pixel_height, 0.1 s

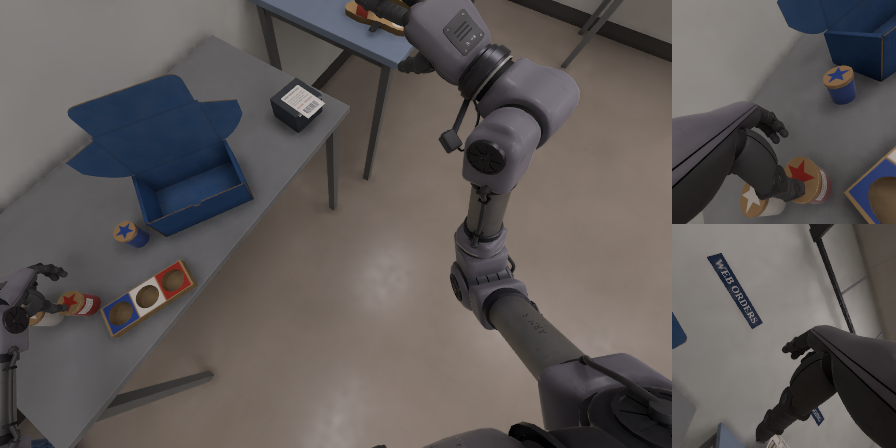R 73 285 405, -46 48 75, -56 -81 17, 96, tips 15 -12 123, 26 105 124, 5 106 125, -16 106 122, -40 102 103. L -633 672 96, 0 100 -1, 44 -1 -90, 65, tips 15 -7 125, 24 -87 125, 5 -87 125, -11 -40 66, -27 -38 59. Base. Camera 758, 0 93 36, 100 0 0

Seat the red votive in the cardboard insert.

R387032472500500500500 L063300079501500500498t500499500i500502500m500502500r500500500l500500500 B500500500
